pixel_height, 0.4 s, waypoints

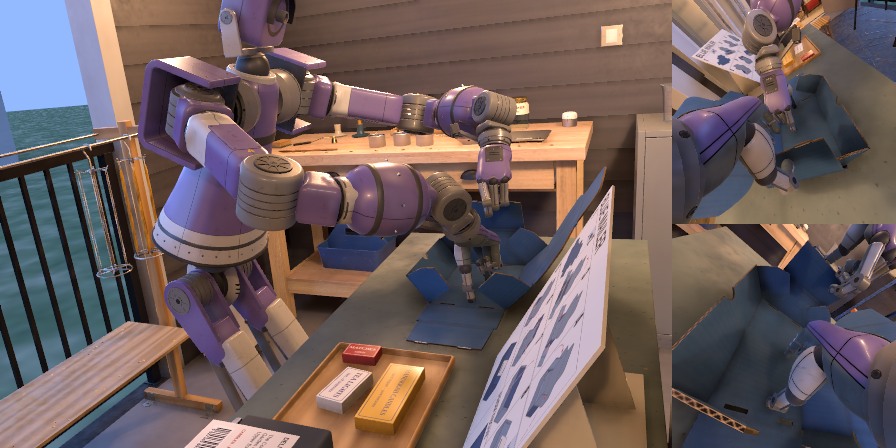R 218 450 1025, 9 99 -6, 59 0 81, 45, tips 14 5 125, 15 87 125, 6 44 73, -10 41 64. L 269 354 1148, -1 100 0, 25 0 97, 30, tips 16 -16 107, 16 -77 107, 6 -44 74, -10 -40 66. Base. Camera 468, -3 28 96, 99 11 0

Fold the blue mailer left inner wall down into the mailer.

R478294001500500502502t501499500i500502501m500500500r500500500 L491207122492500502499t500499499i500500500m500500500r500500500 B500500500
